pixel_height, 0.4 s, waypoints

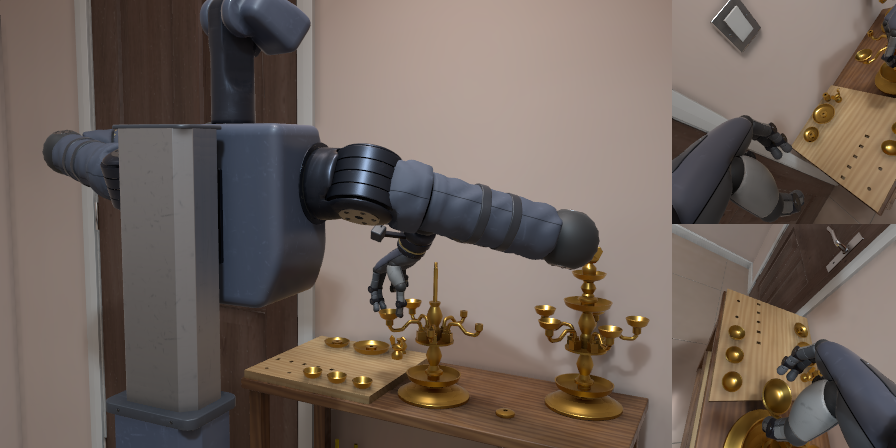R 111 336 1399, 2 100 -2, -52 3 85, 53, tips 15 13 125, 24 81 126, 6 81 125, -10 40 65, -21 39 58. L -175 185 1587, 0 100 0, -84 0 -54, 47, tips 15 -16 124, 24 -78 126, 7 -77 125, -10 -40 66, -22 -39 59. Base. Camera 529, 0 12 99, 100 0 0

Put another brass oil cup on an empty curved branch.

R367300204501513501502t500500500i500501500m500501500r500500501l500501502 L259223343500500500499i500500500m500500500r500500499l500500500 B500500500
